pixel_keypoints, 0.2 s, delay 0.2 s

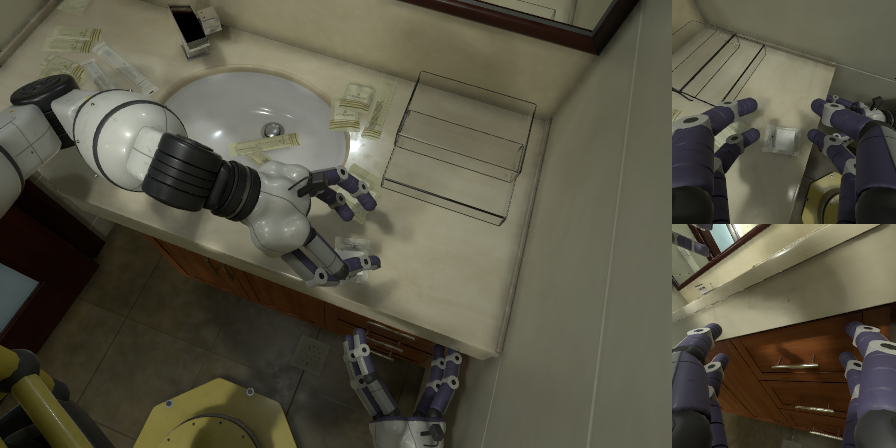R 147 273 987, 0 -88 48, 93 17 32, 202, tips 29 -117 235, 29 116 235, -29 116 235, -29 -116 235. L 37 23 811, 72 27 63, 3 91 -42, 88, tips 29 57 235, 29 -57 234, -29 -57 234, -29 57 234. Camera 1682, 2 -41 -91

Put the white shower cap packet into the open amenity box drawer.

R569767500519674500606687500 L476509563523576557522495556t500500500i500500500m500500500r500501500
